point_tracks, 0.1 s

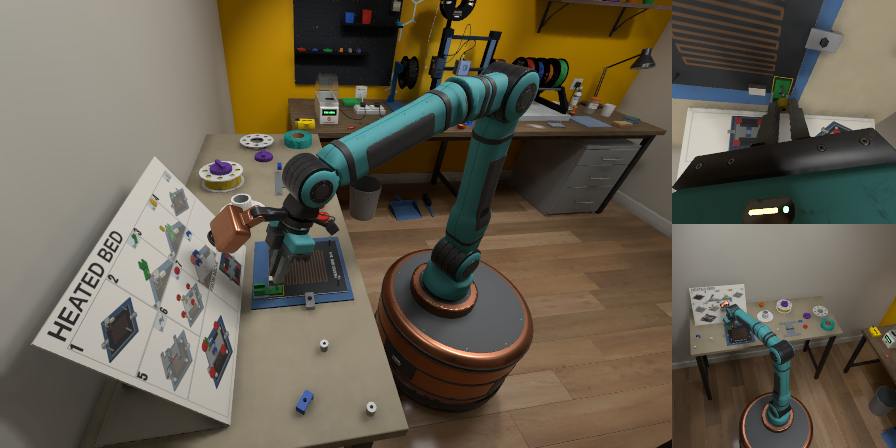R -128 108 672, -36 84 40, 55 54 -64, 15. Camera 563, 6 -79 -61
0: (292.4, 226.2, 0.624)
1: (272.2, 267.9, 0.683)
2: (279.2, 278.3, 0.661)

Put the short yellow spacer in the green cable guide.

0: (292.5, 228.9, 0.627)
1: (273.0, 271.0, 0.684)
2: (278.7, 279.6, 0.666)
